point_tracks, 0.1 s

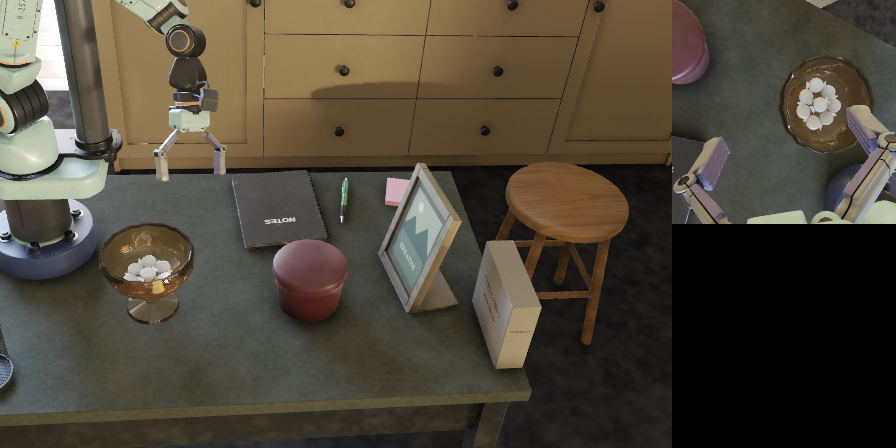R -217 -70 1210, 1 98 17, -70 13 -70, 92. Camera 946, 6 -77 -63
0: (187.6, 96.5, 1.189)
1: (220.7, 173.4, 1.249)
2: (159.7, 180.4, 1.171)

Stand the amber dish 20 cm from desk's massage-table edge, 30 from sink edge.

done
